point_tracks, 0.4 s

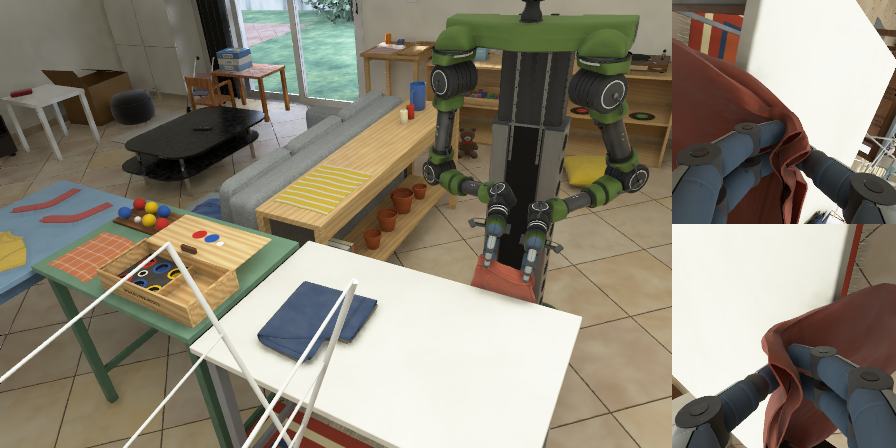R 477 122 1594, -22 97 -2, 30 9 95, 0, tips 0 -6 146, 12 10 148, -12 11 148. L 580 166 1544, -29 94 -18, -27 -26 -93, 0, tips 0 8 145, 12 -8 147, -12 -6 147. Base. Camera 1852, -9 -85 -52
0: (494.4, 224.5, 1.597)
1: (486.2, 261.5, 1.584)
2: (486.3, 261.6, 1.603)
3: (0.000, -0.006, 0.146)
4: (0.012, 0.010, 0.148)
5: (-0.012, 0.011, 0.148)
10: (533.7, 240.0, 1.565)
11: (525.3, 276.7, 1.535)
12: (524.8, 277.7, 1.553)
13: (0.000, 0.008, 0.145)
14: (0.012, -0.008, 0.147)
15: (-0.012, -0.006, 0.147)
base: (0.000, 0.000, 0.000)

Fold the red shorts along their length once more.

0: (494.2, 224.5, 1.597)
1: (485.9, 261.6, 1.585)
2: (485.9, 261.7, 1.604)
3: (0.000, 0.026, 0.125)
4: (0.012, -0.017, 0.133)
5: (-0.012, -0.015, 0.134)
10: (533.9, 240.4, 1.565)
11: (525.6, 277.1, 1.534)
12: (525.0, 278.1, 1.553)
13: (0.000, -0.022, 0.126)
14: (0.012, 0.017, 0.134)
15: (-0.012, 0.020, 0.132)
base: (0.087, -0.006, -0.002)
